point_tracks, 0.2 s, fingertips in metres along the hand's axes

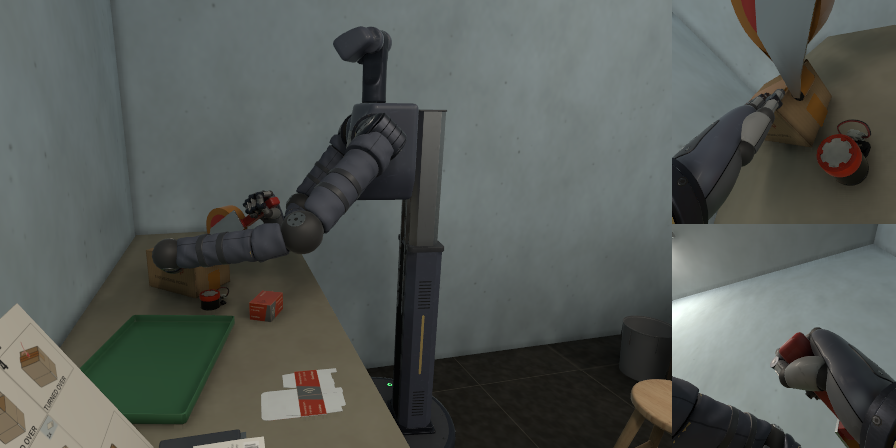R -212 -43 1107, -44 9 -89, -17 -99 -1, 0, tips 35 66 104, 20 39 77, 5 33 76, -8 25 75, -19 27 73. L -405 160 1209, -11 79 60, 21 61 -77, 30, tips 56 -104 74, 26 -144 97, 4 -154 102, -18 -145 98, -40 -122 85. Base. Camera 1320, 1 -97 -25
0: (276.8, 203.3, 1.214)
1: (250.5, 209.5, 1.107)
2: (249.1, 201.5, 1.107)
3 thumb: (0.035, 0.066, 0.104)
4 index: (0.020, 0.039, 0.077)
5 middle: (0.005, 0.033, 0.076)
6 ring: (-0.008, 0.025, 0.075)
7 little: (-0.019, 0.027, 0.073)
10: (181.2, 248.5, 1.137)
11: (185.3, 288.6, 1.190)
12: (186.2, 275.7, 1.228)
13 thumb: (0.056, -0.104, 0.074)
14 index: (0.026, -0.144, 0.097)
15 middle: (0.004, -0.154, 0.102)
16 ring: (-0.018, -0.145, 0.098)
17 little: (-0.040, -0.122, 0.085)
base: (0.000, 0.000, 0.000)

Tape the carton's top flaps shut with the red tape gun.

0: (276.4, 203.2, 1.214)
1: (250.7, 209.7, 1.107)
2: (249.7, 201.7, 1.106)
3 thumb: (0.033, 0.078, 0.095)
4 index: (0.020, 0.037, 0.069)
5 middle: (0.005, 0.034, 0.072)
6 ring: (-0.008, 0.026, 0.071)
7 little: (-0.017, 0.027, 0.070)
10: (181.4, 250.2, 1.141)
11: (185.9, 288.8, 1.197)
12: (186.5, 280.1, 1.223)
13 thumb: (0.055, -0.104, 0.074)
14 index: (0.026, -0.141, 0.100)
15 middle: (0.003, -0.146, 0.109)
16 ring: (-0.017, -0.142, 0.101)
